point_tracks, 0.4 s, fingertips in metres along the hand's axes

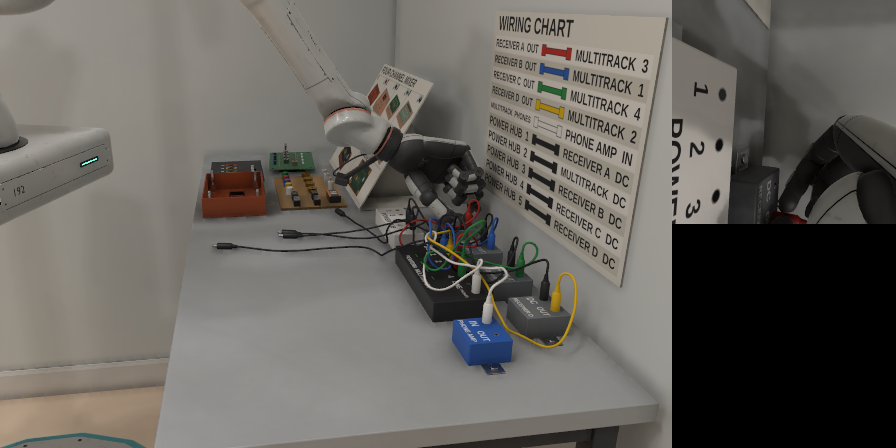R 244 -2 1130, 53 80 -29, 73 -25 64, 0, tips 24 53 154, 26 80 156, 9 62 98, -14 57 88, -30 55 80. Base. Camera 422, 0 -94 -34
0: (431.1, 171.0, 1.165)
1: (465.4, 223.3, 1.123)
2: (471.9, 220.6, 1.136)
3 thumb: (0.024, 0.053, 0.154)
4 index: (0.026, 0.080, 0.156)
5 middle: (0.009, 0.062, 0.098)
6 ring: (-0.014, 0.057, 0.088)
7 little: (-0.030, 0.055, 0.080)
base: (0.000, 0.000, 0.000)

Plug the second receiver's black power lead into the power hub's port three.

0: (424.0, 154.7, 1.162)
1: (457.4, 206.7, 1.119)
2: (465.6, 203.6, 1.135)
3 thumb: (0.024, 0.048, 0.155)
4 index: (0.025, 0.086, 0.157)
5 middle: (0.009, 0.062, 0.103)
6 ring: (-0.014, 0.057, 0.094)
7 little: (-0.029, 0.055, 0.085)
